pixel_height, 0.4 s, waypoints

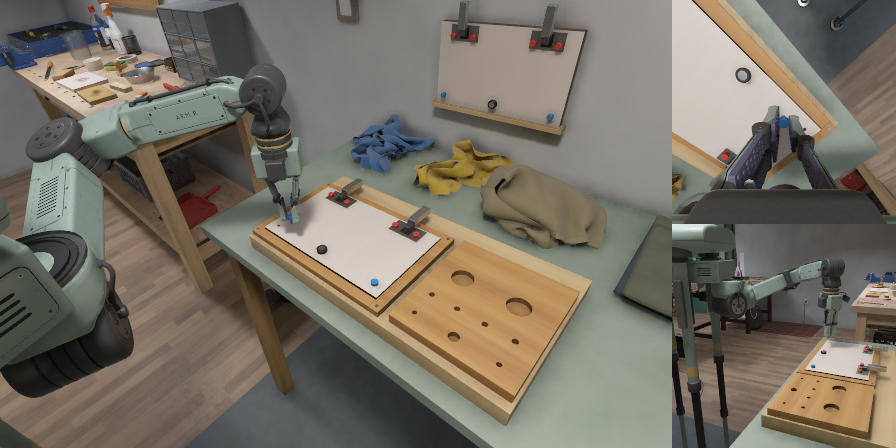R -140 451 630, 0 100 -1, -100 0 -1, 11. Base. Camera 571, -6 62 79, 100 10 0

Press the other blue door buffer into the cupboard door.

R273204111501500501495
